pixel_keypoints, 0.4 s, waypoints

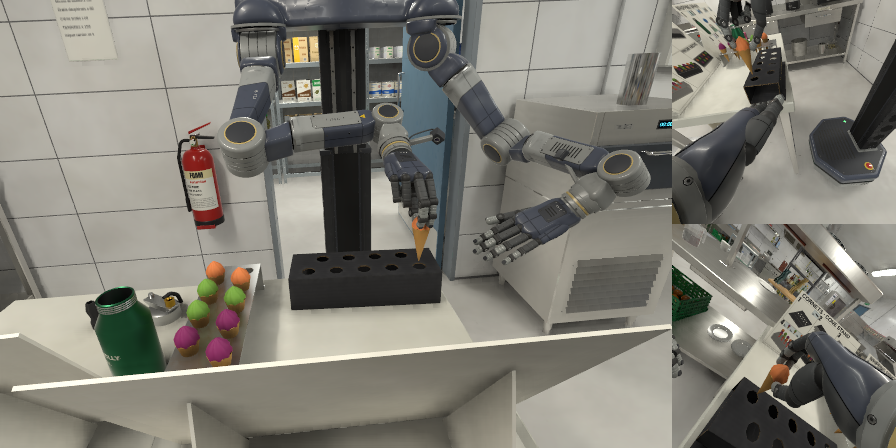R 157 -7 673, 10 99 3, 13 2 -99, 27, tips 15 26 124, 24 68 126, 6 68 125, -10 42 58, -22 41 52. L 384 45 795, -13 64 75, 95 -13 28, 28, tips 55 -104 74, 26 -141 100, 5 -154 102, -17 -145 97, -40 -123 85. Base. Camera 434, -4 -91 -40

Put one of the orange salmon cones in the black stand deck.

R574414509579509501585511524t500506499i499496499m500497499r500500500l501499501 L704474500681527499665532501i500497497m500501500r500500500l500500500 B500500500
